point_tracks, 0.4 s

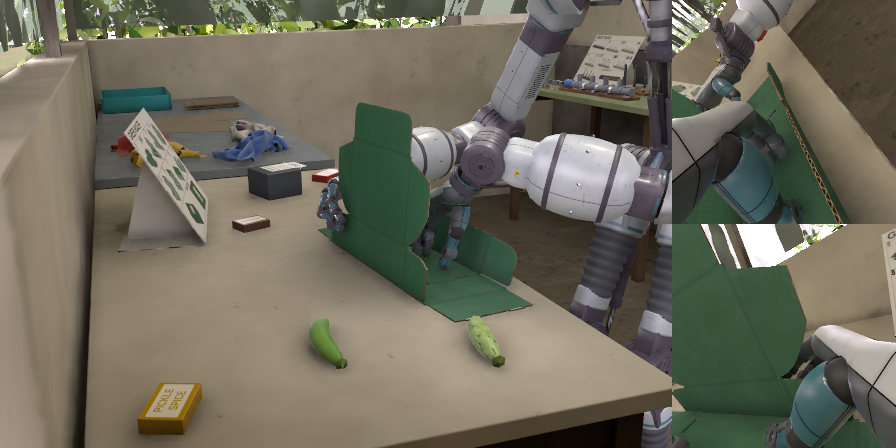R 41 -5 1601, 23 73 -64, -88 -12 -45, 56, tips 21 16 153, 30 99 155, 4 87 153. L 197 59 1493, -22 96 19, 39 27 -88, 62, tips 21 -17 154, 30 -99 154, 6 -99 154. Base. Camera 1285, -3 -96 -28
0: (341.3, 182.1, 1.678)
1: (369.4, 223.0, 1.618)
2: (338.6, 218.6, 1.584)
3: (0.021, 0.016, 0.153)
4: (0.030, 0.099, 0.155)
5: (0.004, 0.087, 0.153)
10: (448.0, 194.9, 1.470)
11: (443.6, 258.7, 1.457)
12: (422.9, 246.4, 1.529)
13: (0.021, -0.017, 0.154)
14: (0.030, -0.099, 0.154)
15: (0.006, -0.099, 0.154)
base: (0.000, 0.000, 0.000)

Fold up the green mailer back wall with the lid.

0: (342.9, 198.4, 1.683)
1: (365.6, 243.7, 1.625)
2: (333.7, 234.5, 1.588)
5: (0.005, 0.099, 0.154)
10: (447.3, 205.8, 1.474)
11: (442.9, 269.4, 1.463)
12: (422.8, 256.8, 1.533)
13: (0.026, -0.020, 0.154)
14: (0.031, -0.102, 0.155)
15: (0.006, -0.100, 0.154)
